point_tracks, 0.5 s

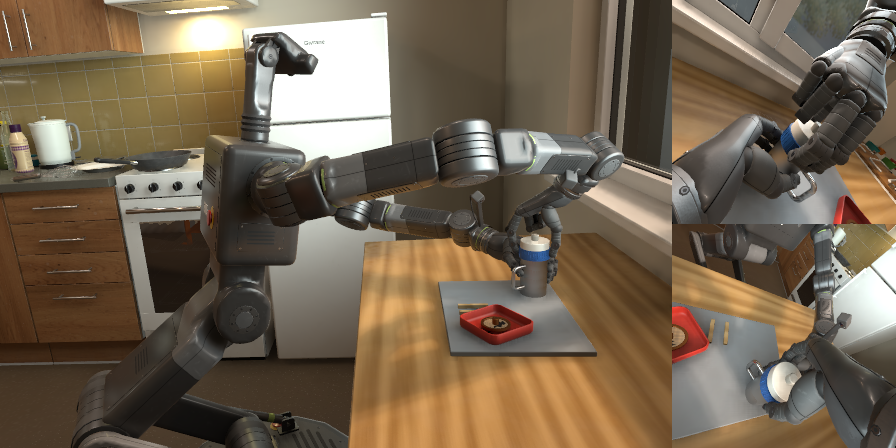R 411 51 1075, 7 96 27, -77 -12 63, 57, tips 15 9 124, 24 80 125, 6 81 126, -10 43 56, -22 42 51. L 418 98 1086, 1 55 -84, -100 7 3, 44, tips 15 -15 124, 22 -74 125, 5 -75 125, -12 -75 121, -28 -70 110. Base. Camera 474, -7 -96 -27
0: (534.7, 191.1, 1.042)
1: (551.7, 250.4, 1.051)
2: (514.5, 244.8, 1.099)
3: (0.015, 0.009, 0.124)
4: (0.024, 0.080, 0.125)
5: (0.006, 0.081, 0.126)
6: (-0.010, 0.043, 0.056)
7: (-0.022, 0.042, 0.051)
10: (516.6, 237.0, 1.187)
11: (518.7, 270.5, 1.087)
12: (549.4, 268.6, 1.085)
13: (0.015, -0.015, 0.124)
14: (0.022, -0.074, 0.125)
15: (0.005, -0.075, 0.125)
16: (-0.012, -0.075, 0.121)
17: (-0.028, -0.070, 0.110)
base: (0.000, 0.000, 0.000)

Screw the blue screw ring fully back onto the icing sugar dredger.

0: (535.3, 191.3, 1.043)
1: (553.9, 245.6, 1.079)
2: (512.5, 249.9, 1.071)
3: (0.015, 0.005, 0.124)
4: (0.024, 0.088, 0.125)
5: (0.006, 0.090, 0.126)
6: (-0.010, 0.042, 0.060)
7: (-0.022, 0.040, 0.055)
10: (516.6, 238.4, 1.188)
11: (522.2, 272.0, 1.089)
12: (545.8, 270.6, 1.087)
13: (0.018, -0.063, 0.107)
14: (0.020, -0.045, 0.115)
15: (0.005, -0.058, 0.119)
16: (-0.011, -0.067, 0.119)
17: (-0.027, -0.070, 0.110)
